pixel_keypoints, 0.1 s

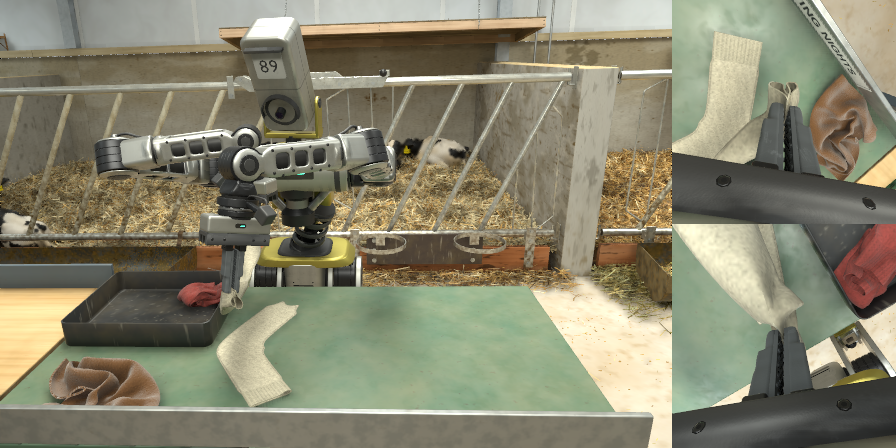R -187 14 1178, 3 95 31, -90 -11 43, 3. L -181 106 881, -10 99 9, -86 -4 -51, 4. Base. Camera 1406, -3 -95 -31

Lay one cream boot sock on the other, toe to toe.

R414431500421508501415506499 L400487500389590501400590498 B500500500
